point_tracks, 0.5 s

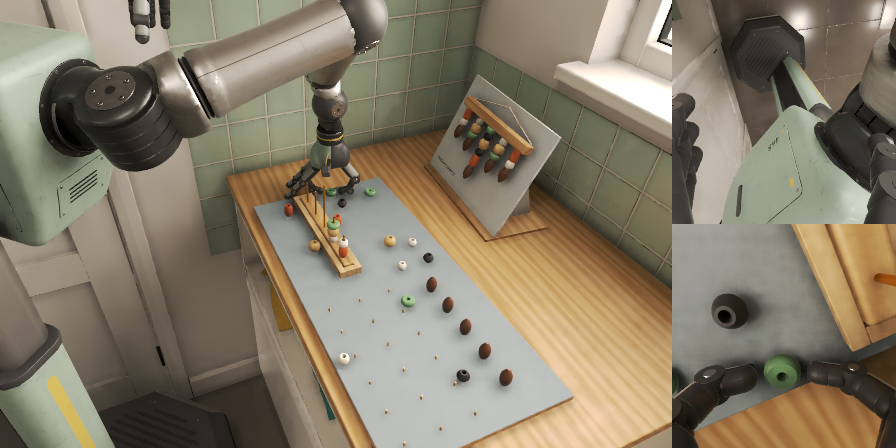R -13 -74 1230, 0 78 62, -100 -2 2, 34, tips 0 -28 129, 23 100 132, 0 24 130, -23 101 131. L -283 -299 764, -11 88 46, 23 47 -85, 126, tips 0 76 145, 23 -74 147, 0 -74 147, -23 -74 147. Camera 728, 1 -78 -63
0: (329.1, 149.0, 1.156)
1: (340.6, 192.6, 1.230)
2: (318.2, 192.3, 1.231)
3: (0.000, -0.028, 0.129)
4: (0.023, 0.100, 0.132)
5: (0.000, 0.024, 0.130)
6: (-0.023, 0.101, 0.131)
10: (140.4, -68.8, 0.709)
11: (141.1, 30.4, 0.702)
12: (149.4, 16.6, 0.826)
13: (0.000, 0.076, 0.145)
14: (0.023, -0.074, 0.147)
15: (0.000, -0.074, 0.147)
16: (-0.023, -0.074, 0.147)

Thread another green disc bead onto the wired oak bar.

0: (328.8, 151.6, 1.160)
1: (337.9, 194.8, 1.235)
2: (320.4, 194.6, 1.235)
3: (0.000, -0.025, 0.128)
4: (0.023, 0.101, 0.130)
5: (0.000, 0.014, 0.129)
10: (140.0, -68.9, 0.709)
11: (140.7, 30.3, 0.702)
12: (149.1, 16.5, 0.826)
